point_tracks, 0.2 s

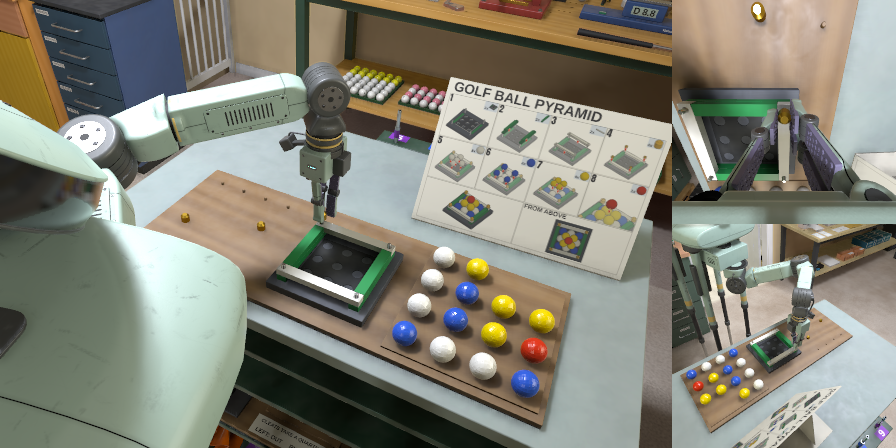R -26 -27 995, -4 77 64, 46 -56 69, 15. Base. Camera 703, 4 -77 -64
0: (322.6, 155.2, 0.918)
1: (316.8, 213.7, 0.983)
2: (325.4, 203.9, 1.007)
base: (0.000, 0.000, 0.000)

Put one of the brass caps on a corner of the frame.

0: (323.0, 159.2, 0.923)
1: (319.0, 215.0, 0.993)
2: (323.9, 209.4, 1.007)
